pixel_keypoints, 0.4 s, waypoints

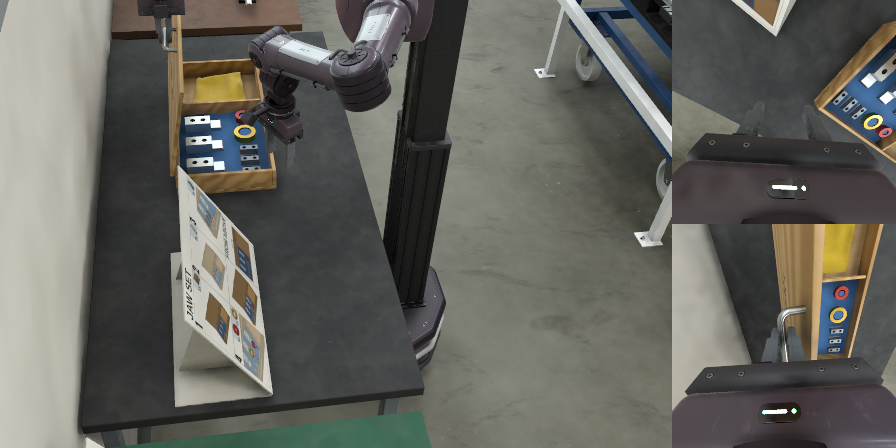R -429 -468 1975, -5 72 69, 99 -7 15, 10. L -128 -157 1787, -5 72 69, -64 -56 53, 56. Base. Camera 1348, 5 -72 -70

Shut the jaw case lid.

R362164514361229514369229513 L442332500433383500453409500 B500500500
